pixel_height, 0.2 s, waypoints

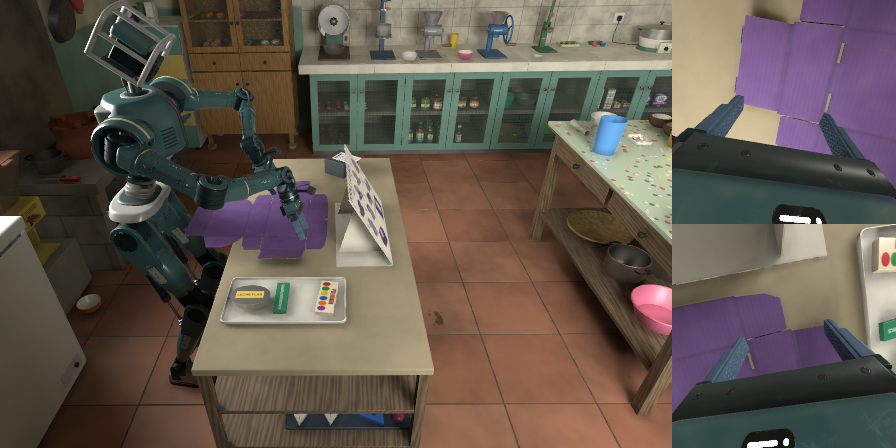R -128 913 1331, 32 91 -26, -2 -27 -96, 106. L -271 909 1688, 35 91 23, -3 25 -97, 106. Base. Camera 980, -1 55 83, 100 1 0

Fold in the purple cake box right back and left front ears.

R311228065521500499500 L267184068480500501500 B500500500
